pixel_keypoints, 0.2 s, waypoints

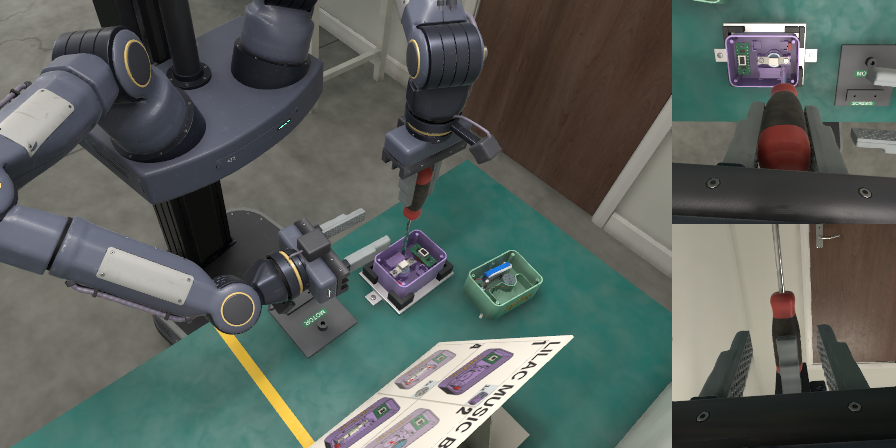R 48 10 771, 83 -42 38, -56 -66 50, 50. L 117 -48 773, -3 63 77, -83 42 -38, 29. Base. Camera 1624, 4 -63 -78

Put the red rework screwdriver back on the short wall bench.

R463563500548534499518483503 L592355499574454507584446493 B501499500
